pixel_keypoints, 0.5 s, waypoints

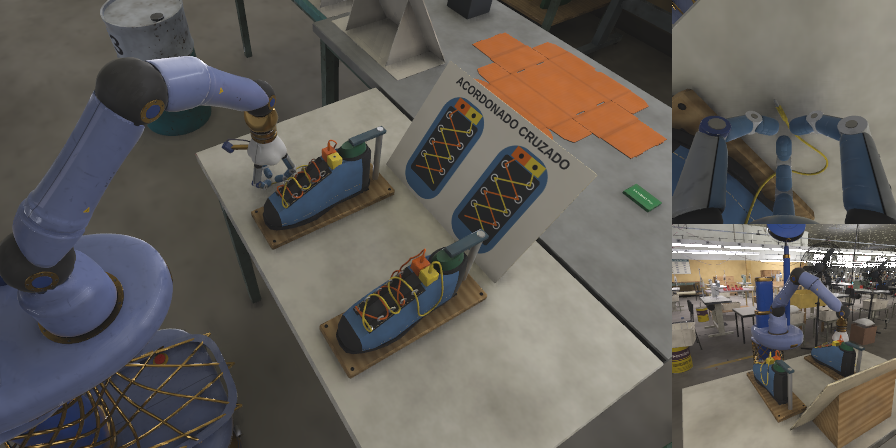R -162 -109 1143, 0 62 79, 50 -68 53, 14, tips 0 -15 133, 13 8 133, -13 7 133. Base. Camera 856, 0 -61 -79

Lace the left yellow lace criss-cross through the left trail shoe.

R430389513432447513439435512t500500500i500501500m500500500 B500500500
